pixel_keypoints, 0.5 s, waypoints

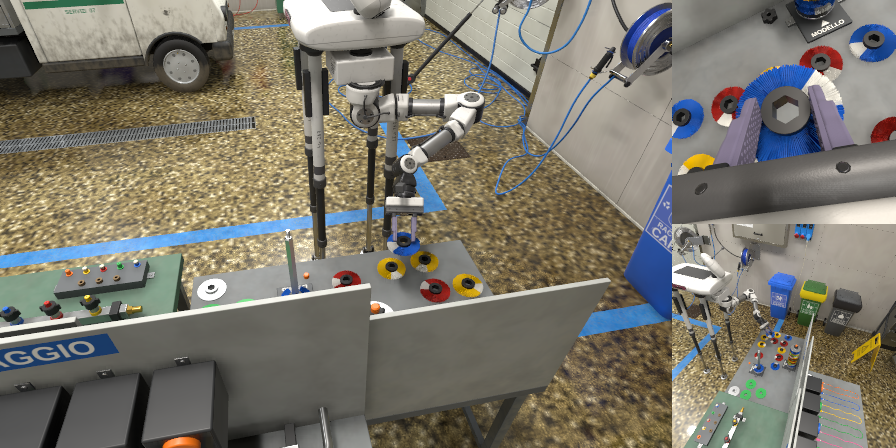R 204 41 1249, -4 98 -20, -100 -3 7, 42. Base. Camera 1079, -2 -76 -65

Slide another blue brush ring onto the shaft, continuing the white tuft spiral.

R524436418519499417501491429 B500500500
